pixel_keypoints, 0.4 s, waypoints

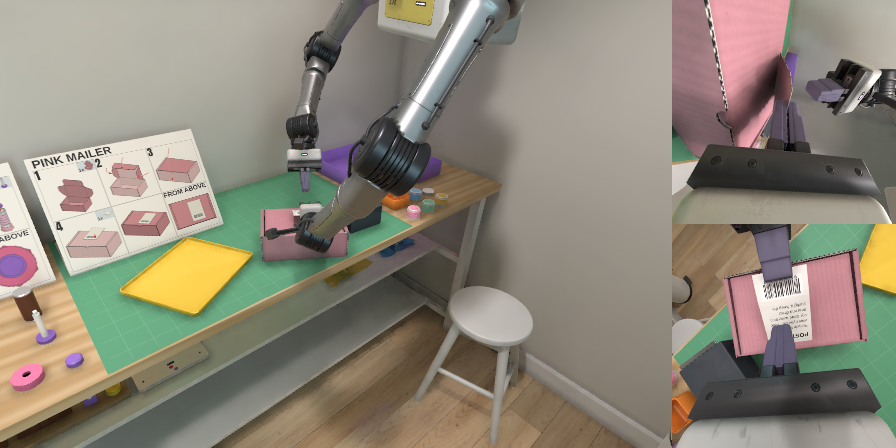R -86 -105 1158, 7 99 -12, -99 5 -15, 0. L -74 -24 1094, -15 -28 95, -1 -96 -28, 0. Base. Camera 664, 3 -86 -51

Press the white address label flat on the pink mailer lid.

R468402501474463501464464500 L477518506473494506473500504 B500500500
